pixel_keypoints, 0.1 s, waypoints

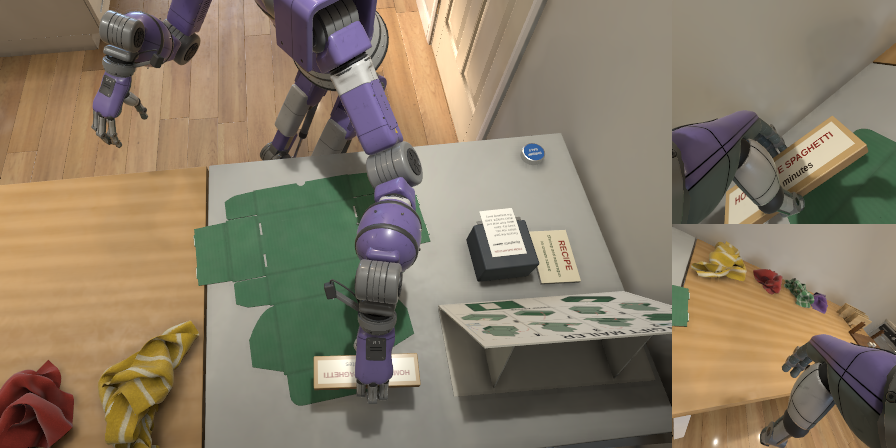R -485 -226 1122, 0 45 89, -53 76 -38, 78, tips 15 1 124, 21 93 125, 4 93 125, -12 93 122. L 55 280 903, 1 49 87, 2 -87 49, 55, tips 15 -10 124, 21 -79 125, 4 -79 125, -13 -79 122. Base. Camera 1030, -1 -46 -89

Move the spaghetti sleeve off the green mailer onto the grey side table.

R272309498301343497284382498t500515501i500492501m500495500r500499500 L511648505513652501506697511t500477497i500515498m500506499r500502500 B500500500
